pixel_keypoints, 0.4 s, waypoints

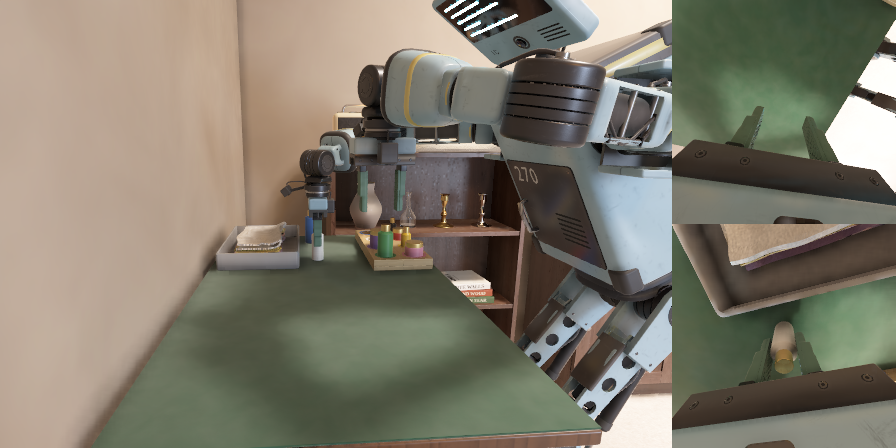R -50 44 1148, -1 98 20, -8 -20 98, 31. L 83 -36 781, 0 98 21, 98 -4 18, 55. Base. Camera 338, 0 -98 -21

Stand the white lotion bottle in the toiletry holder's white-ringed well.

R481436496482505500481500493 L546371500563468500524469500 B500500500
